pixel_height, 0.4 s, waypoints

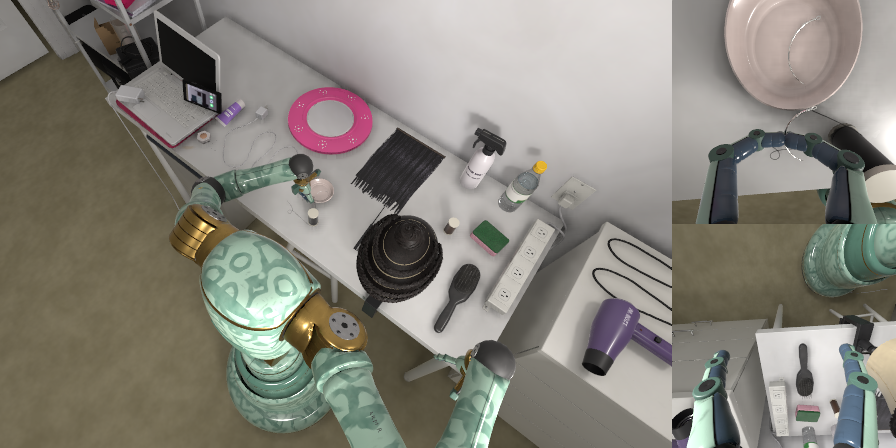R 278 817 81, 0 100 0, -79 0 62, 83, tips 0 -50 96, 0 49 97. L -55 1026 601, 3 100 2, 66 0 -75, 0, tips 0 5 84, 0 -4 84. Camera 1058, 4 89 45, 100 -4 0

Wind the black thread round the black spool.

R457372242 L289213033500500500500t500497498i500504497
